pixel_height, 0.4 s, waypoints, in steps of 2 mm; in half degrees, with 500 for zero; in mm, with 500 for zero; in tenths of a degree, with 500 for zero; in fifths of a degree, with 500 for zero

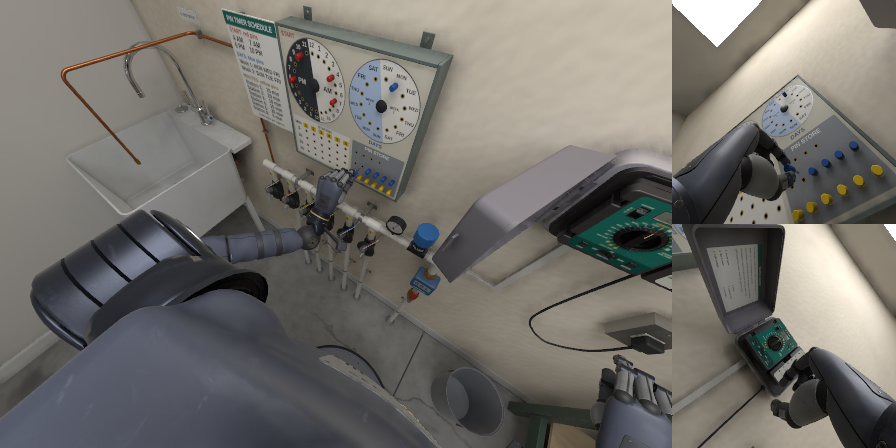R 447 432 17, 65 32 69, -5 -88 46, 11, tips 15 28 125, 16 64 125, 6 44 75, -10 40 66, -21 39 60. L 48 454 489, 60 0 80, 0 100 0, 1, tips 15 -35 124, 16 -57 125, 7 -44 68, -10 -40 59, -21 -39 54. Base. Head 36 55. Camera 1516, 0 82 57, 100 0 0

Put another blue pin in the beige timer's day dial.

R614369542500500500499t501500500i500500500m500500500r500500501l500501500 L361160568500500500499t501490497i502510496m500500496r499499497l500499498 B500500500
